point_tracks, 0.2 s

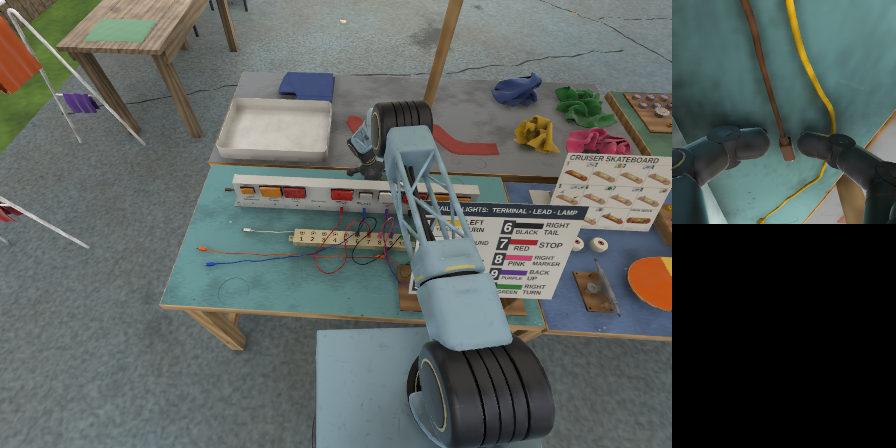R 189 -160 1369, 35 47 81, -1 -87 50, 23, tips 0 -24 157, 30 124 157, 0 22 160, -30 125 156. Base. Head -2 57. Camera 1911, 0 -55 -83
0: (371.9, 168.9, 1.271)
1: (379.3, 189.9, 1.358)
2: (378.5, 181.9, 1.380)
3: (0.000, -0.024, 0.157)
4: (0.030, 0.124, 0.157)
5: (0.000, 0.022, 0.160)
6: (-0.030, 0.125, 0.156)
base: (0.000, 0.000, 0.000)
head: (-0.027, 0.988)

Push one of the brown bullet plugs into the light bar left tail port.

0: (372.5, 169.3, 1.275)
1: (379.9, 190.2, 1.362)
2: (379.0, 182.1, 1.384)
3: (0.000, -0.025, 0.158)
4: (0.030, 0.125, 0.157)
head: (-0.029, 0.987)
